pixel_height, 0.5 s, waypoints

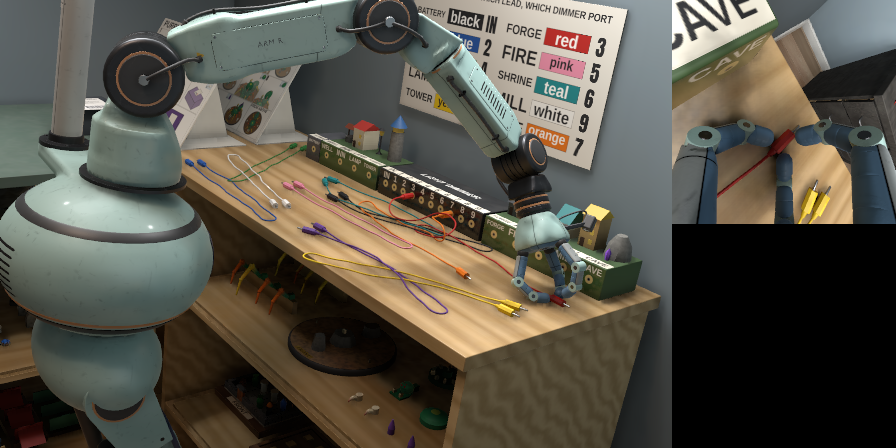R 439 530 1198, 32 82 -48, -49 -29 -82, 26, tips 0 -21 132, 19 11 132, -18 11 132. Base. Camera 539, 4 34 94, 99 -11 0

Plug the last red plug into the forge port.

R557301004499500501484t500508501i493496500m507496500 B500500500
